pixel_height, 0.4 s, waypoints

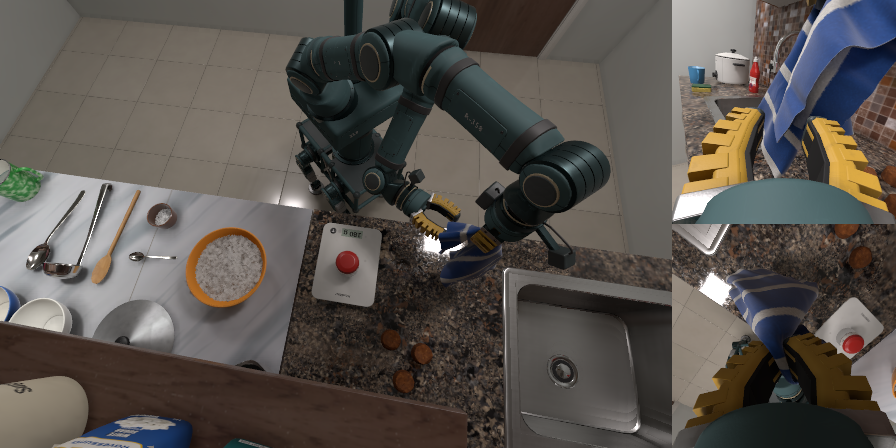R 256 526 161, -3 100 -7, -77 -7 -63, 2. L 229 650 230, 72 -14 -67, -68 0 -73, 35. Camera 840, -3 94 34, 100 3 0

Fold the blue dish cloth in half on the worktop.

R487236314500500500502 L455227194500500500465
